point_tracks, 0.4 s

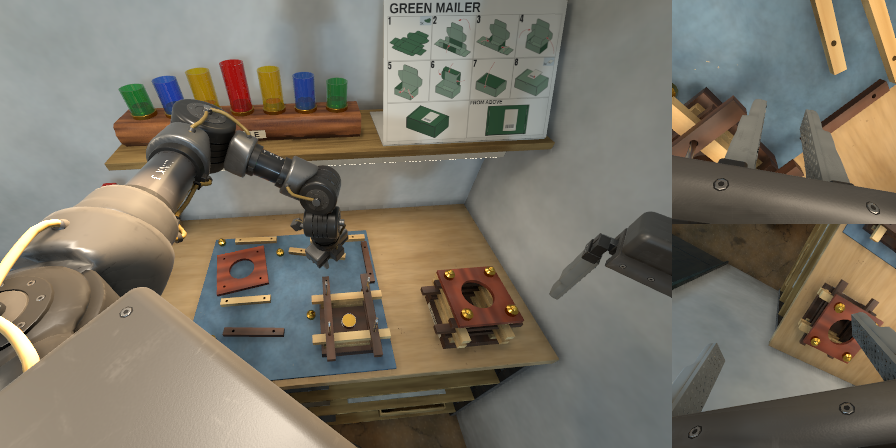R 319 108 308, 0 70 72, -73 -49 47, 110. L -16 100 777, 6 51 86, 67 -66 34, 31. Base. Head 32 46. Camera 764, 0 -70 -72
0: (730.9, 253.1, 0.222)
1: (698.8, 361.5, 0.277)
2: (555.6, 284.5, 0.339)
10: (325.4, 239.0, 0.674)
11: (335.4, 252.1, 0.786)
12: (323.3, 264.8, 0.768)
base: (0.000, 0.000, 0.000)
head: (0.555, 0.800)

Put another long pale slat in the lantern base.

0: (731.1, 253.2, 0.222)
1: (698.9, 361.6, 0.277)
2: (555.6, 284.6, 0.339)
10: (310.4, 237.7, 0.723)
11: (321.0, 245.2, 0.841)
12: (313.6, 260.0, 0.823)
